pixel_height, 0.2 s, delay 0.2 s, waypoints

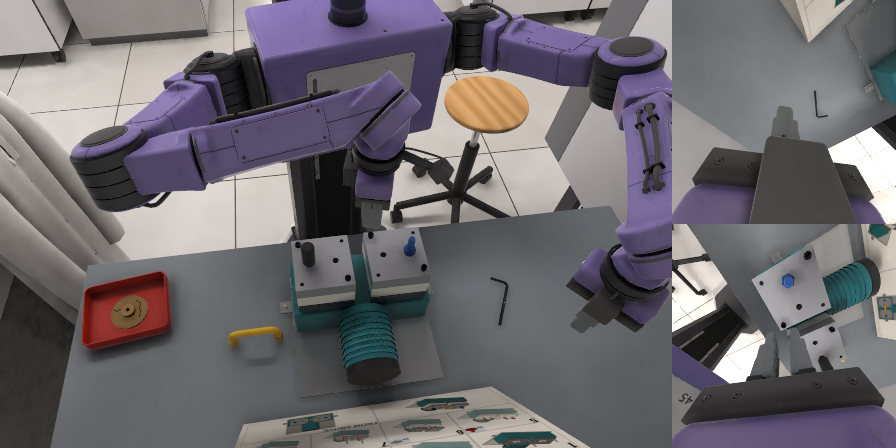R 54 587 439, 0 100 0, -16 0 -99, 19. L 353 626 275, 0 100 -1, -72 0 70, 0. Base. Camera 807, -1 81 58, 100 1 0

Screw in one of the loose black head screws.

R371228179500501499500 L582319181500500500501 B500500500
